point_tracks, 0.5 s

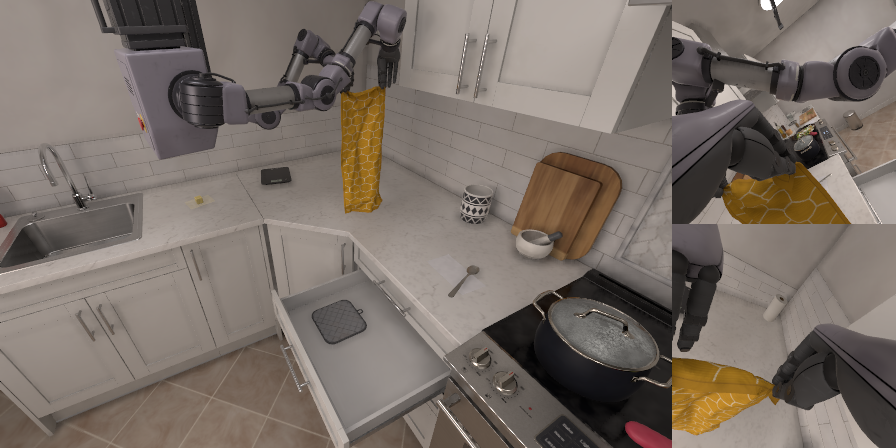R 169 -510 1165, 3 85 53, 6 -53 85, 0, tips 14 39 125, 21 50 126, 5 52 125, -11 47 122, -28 48 109. L 21 -481 1129, 26 96 6, -46 6 89, 0, tips 14 -39 126, 20 -46 124, 5 -50 127, -11 -47 122, -28 -48 109. Base. Camera 1052, -3 -84 -53
0: (383.0, 46.2, 1.101)
1: (381.4, 84.1, 1.157)
2: (381.0, 83.2, 1.174)
3: (0.014, 0.039, 0.125)
4: (0.021, 0.050, 0.126)
5: (0.005, 0.052, 0.125)
6: (-0.011, 0.047, 0.122)
7: (-0.028, 0.048, 0.109)
10: (332.0, 53.5, 1.121)
11: (339.6, 88.5, 1.137)
12: (342.3, 86.0, 1.120)
13: (0.014, -0.039, 0.126)
14: (0.020, -0.046, 0.124)
15: (0.005, -0.050, 0.127)
16: (-0.011, -0.047, 0.122)
17: (-0.028, -0.048, 0.109)
base: (0.000, 0.000, 0.000)

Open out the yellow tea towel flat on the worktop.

0: (383.0, 45.8, 1.101)
1: (381.4, 83.8, 1.156)
2: (381.0, 82.9, 1.173)
3: (0.018, 0.060, 0.116)
4: (0.020, 0.038, 0.120)
5: (0.005, 0.046, 0.123)
6: (-0.010, 0.047, 0.122)
7: (-0.029, 0.049, 0.109)
10: (332.0, 53.1, 1.120)
11: (339.6, 88.1, 1.137)
12: (342.2, 85.6, 1.119)
13: (0.016, -0.055, 0.121)
14: (0.020, -0.042, 0.122)
15: (0.005, -0.044, 0.124)
17: (-0.028, -0.049, 0.109)
